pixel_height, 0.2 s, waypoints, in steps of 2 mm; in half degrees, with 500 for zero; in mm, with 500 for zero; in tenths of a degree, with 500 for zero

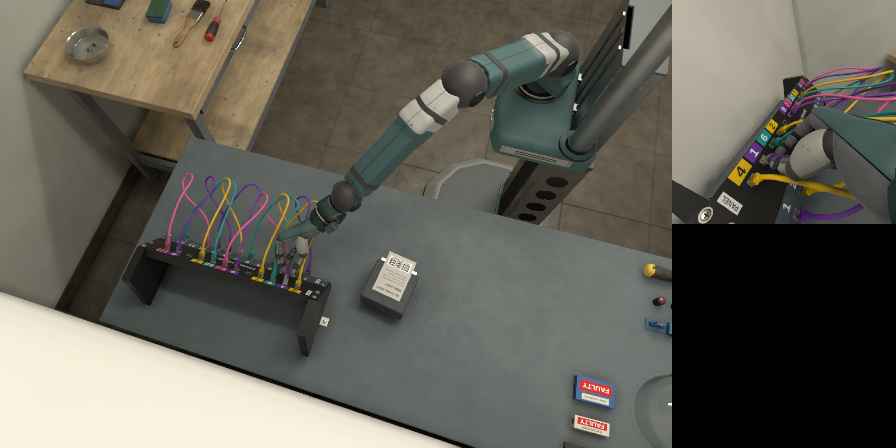R -177 1106 332, -19 57 -80, -97 4 25, 0, tips 16 37 124, 16 57 126, 6 43 72. Base. Camera 2090, -5 93 38, 100 5 0

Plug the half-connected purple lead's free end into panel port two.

R287269493500500499500t501505498i501492497m500500496 B500500500
